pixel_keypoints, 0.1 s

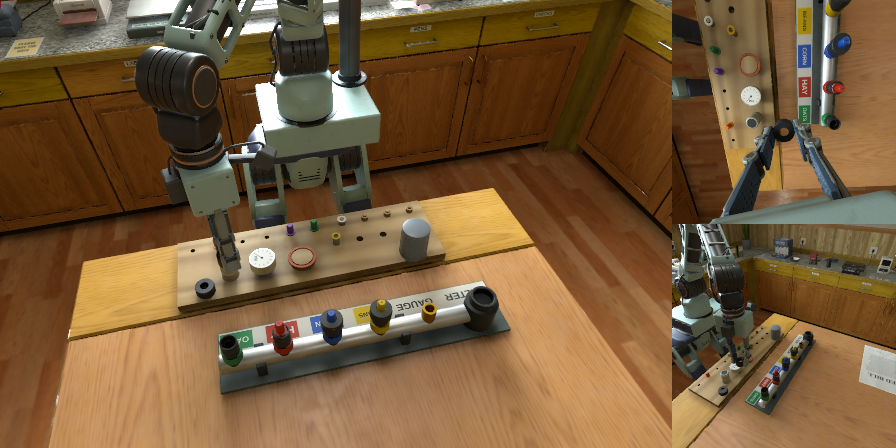R -168 40 699, 1 70 72, 43 64 -63, 33. Base. Camera 694, -2 -70 -71

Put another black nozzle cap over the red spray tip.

R399486449406559450419588460
